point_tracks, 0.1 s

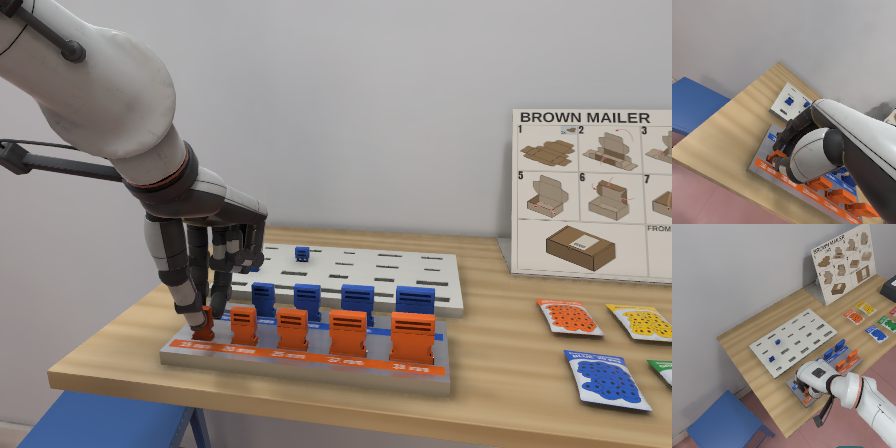R -160 100 557, 1 94 34, 18 -33 93, 6, tips 21 52 177, 34 79 178, 10 79 178, -14 61 80, -32 60 72. Base. Camera 318, -1 -96 -30
0: (189.5, 210.9, 0.517)
1: (196.5, 311.5, 0.545)
2: (206.2, 300.6, 0.569)
3: (0.021, 0.052, 0.177)
4: (0.034, 0.079, 0.178)
5: (0.010, 0.079, 0.178)
6: (-0.014, 0.061, 0.080)
7: (-0.032, 0.060, 0.072)
base: (0.000, 0.000, 0.000)

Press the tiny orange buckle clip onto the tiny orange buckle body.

0: (189.5, 211.3, 0.516)
1: (195.9, 312.5, 0.543)
2: (206.4, 300.9, 0.569)
3: (0.021, 0.051, 0.177)
4: (0.034, 0.081, 0.178)
5: (0.010, 0.081, 0.178)
6: (-0.015, 0.062, 0.079)
7: (-0.031, 0.060, 0.072)
